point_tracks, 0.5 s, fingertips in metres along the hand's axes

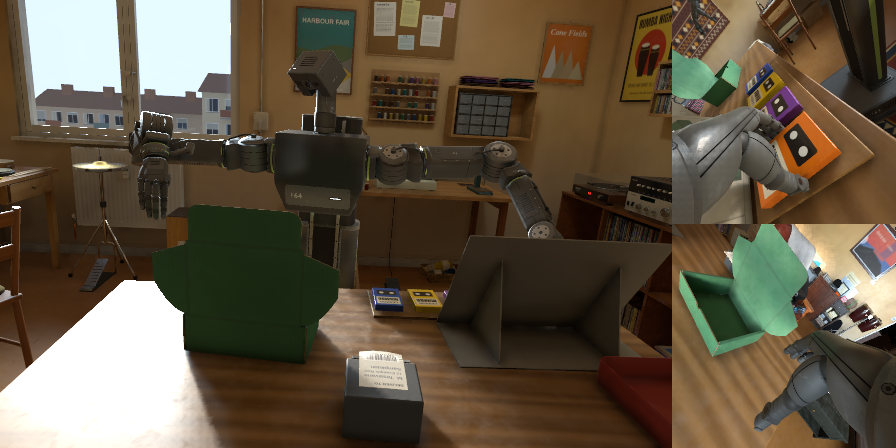R -397 -35 1042, -6 97 25, 30 26 -92, 81, tips 13 -11 103, 17 88 105, 3 90 105, -11 91 102, -23 88 86. L 422 199 1200, -6 97 25, 100 4 7, 65, tips 13 -1 105, 17 -79 106, 3 -79 105, -10 -79 102, -24 -76 91. Base. Camera 494, 6 -97 -25
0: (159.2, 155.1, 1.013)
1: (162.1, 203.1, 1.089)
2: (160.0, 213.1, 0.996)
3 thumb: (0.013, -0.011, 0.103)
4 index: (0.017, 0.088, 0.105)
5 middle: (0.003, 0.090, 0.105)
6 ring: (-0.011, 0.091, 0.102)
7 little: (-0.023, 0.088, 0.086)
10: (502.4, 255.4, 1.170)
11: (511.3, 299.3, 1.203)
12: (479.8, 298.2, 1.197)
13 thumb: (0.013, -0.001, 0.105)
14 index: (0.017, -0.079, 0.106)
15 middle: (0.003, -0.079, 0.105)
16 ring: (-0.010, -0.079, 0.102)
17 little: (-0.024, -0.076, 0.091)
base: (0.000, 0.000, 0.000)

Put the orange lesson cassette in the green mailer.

0: (159.2, 155.2, 1.013)
1: (162.0, 203.1, 1.089)
2: (159.9, 213.1, 0.996)
4 index: (0.017, 0.090, 0.105)
6 ring: (-0.011, 0.091, 0.103)
10: (493.6, 230.3, 1.140)
11: (499.7, 275.5, 1.175)
12: (474.0, 275.4, 1.164)
13 thumb: (0.013, -0.021, 0.105)
14 index: (0.017, -0.069, 0.107)
15 middle: (0.003, -0.073, 0.105)
16 ring: (-0.010, -0.075, 0.102)
